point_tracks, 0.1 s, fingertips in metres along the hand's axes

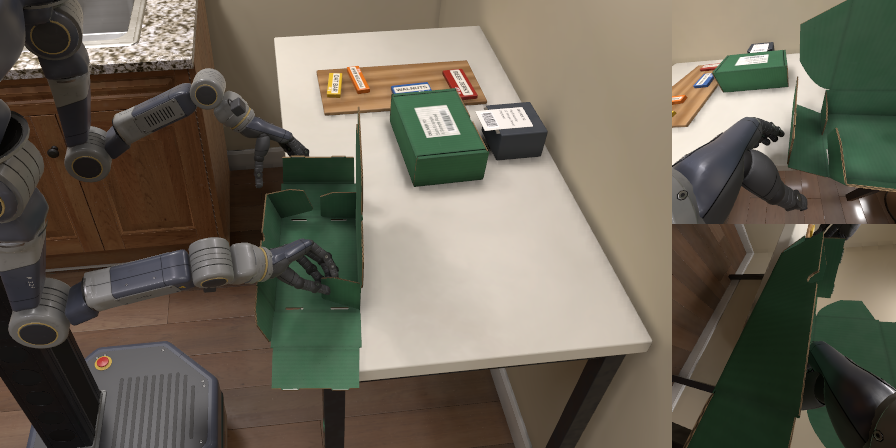R -22 114 1205, 74 60 30, 31 -70 64, 0, tips 10 40 124, 22 52 126, 4 53 124, -13 54 122, -28 50 109. L -114 -102 1400, 17 95 28, -91 26 -33, 93, tips 15 7 124, 21 -102 125, 4 -101 125, -12 -102 121, -27 -100 105. Base. Camera 973, 0 -71 -71
0: (272.7, 246.4, 1.169)
1: (321.1, 289.3, 1.198)
2: (324.6, 281.0, 1.211)
3 thumb: (0.010, 0.040, 0.124)
4 index: (0.022, 0.052, 0.126)
5 middle: (0.004, 0.053, 0.124)
6 ring: (-0.013, 0.054, 0.122)
7 little: (-0.028, 0.050, 0.109)
10: (270.8, 119.5, 1.367)
11: (256.6, 181.4, 1.381)
12: (306.0, 169.0, 1.419)
13 thumb: (0.015, 0.007, 0.124)
14 index: (0.021, -0.102, 0.125)
15 middle: (0.004, -0.101, 0.125)
16 ring: (-0.012, -0.102, 0.121)
17 little: (-0.027, -0.100, 0.105)
base: (0.000, 0.000, 0.000)

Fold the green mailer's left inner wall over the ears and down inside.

0: (273.1, 247.4, 1.171)
1: (321.1, 290.4, 1.201)
2: (324.5, 282.1, 1.214)
3 thumb: (0.018, 0.070, 0.110)
4 index: (0.019, 0.032, 0.116)
5 middle: (0.005, 0.045, 0.120)
6 ring: (-0.013, 0.051, 0.121)
10: (278.0, 123.9, 1.384)
11: (257.1, 183.3, 1.393)
12: (307.9, 176.3, 1.434)
13 thumb: (0.015, 0.008, 0.124)
17 little: (-0.028, -0.102, 0.104)
